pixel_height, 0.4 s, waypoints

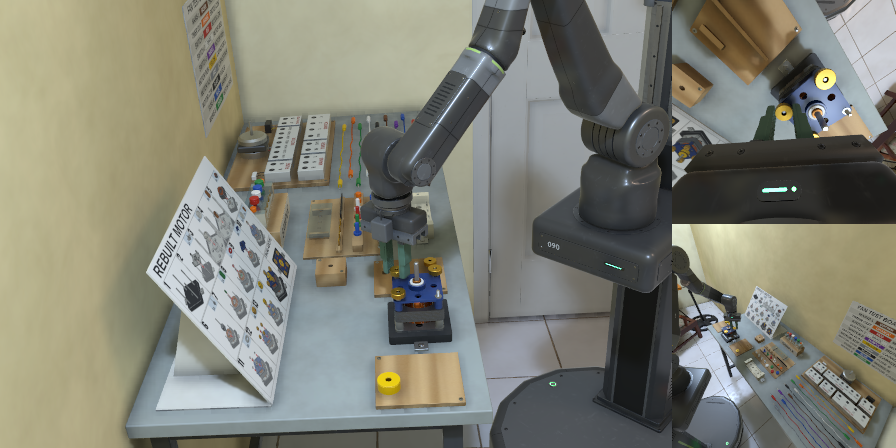R 43 724 1160, 0 100 0, 78 0 -63, 24. Base. Camera 826, -4 47 88, 100 9 0

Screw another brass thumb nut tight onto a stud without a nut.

R396268101500472500515 B501500500
